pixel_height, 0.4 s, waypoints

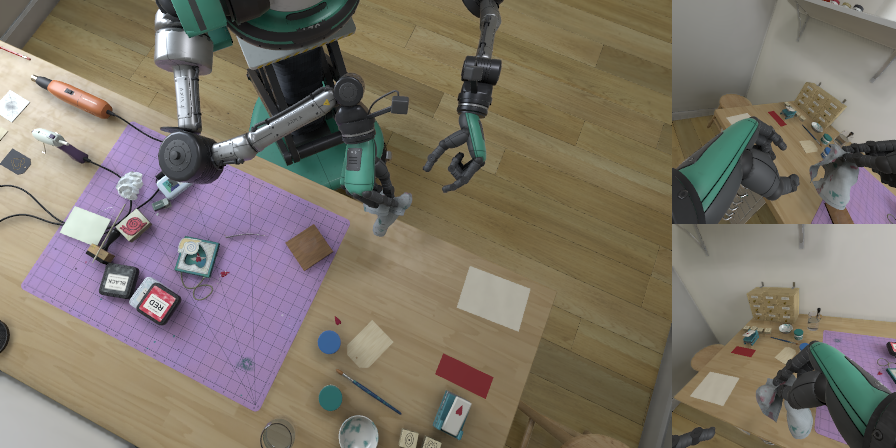R 102 805 271, 58 76 -28, -42 -1 -91, 0, tips 12 42 124, 23 49 125, 6 45 62, -10 43 56, -22 42 51. L 206 840 333, -70 46 -55, -62 0 79, 26, tips 15 -18 124, 15 -74 125, 6 -44 74, -10 -40 66, -21 -39 60. Camera 1046, 0 96 27, 100 0 0

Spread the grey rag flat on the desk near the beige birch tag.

R393199239500502500500t505512496i497488495m500500500r500500500l500500500 L423189176500506500499t500499500i500501500m500500500r500500500l501500500
